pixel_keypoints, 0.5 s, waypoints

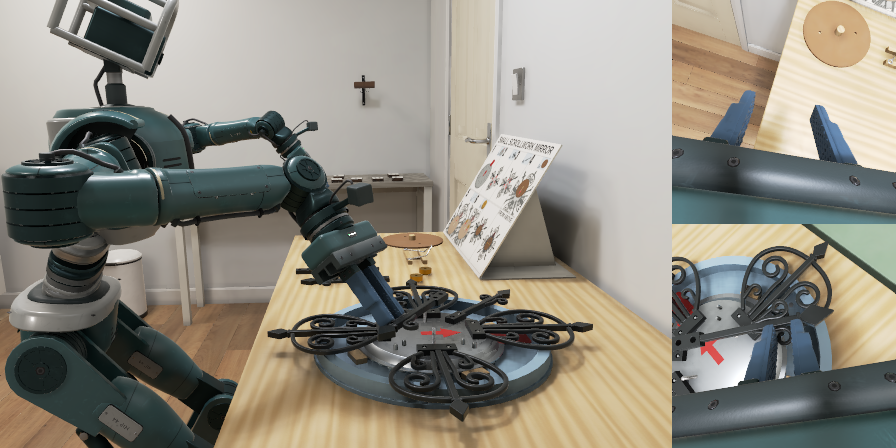R 66 112 712, 56 80 -23, -58 18 -80, 16. L -35 -109 1519, 66 72 20, 8 20 -98, 59. Base. Camera 1148, -3 -98 -20

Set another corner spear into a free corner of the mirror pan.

R498517500554627491547634509 L456389500 B520554413
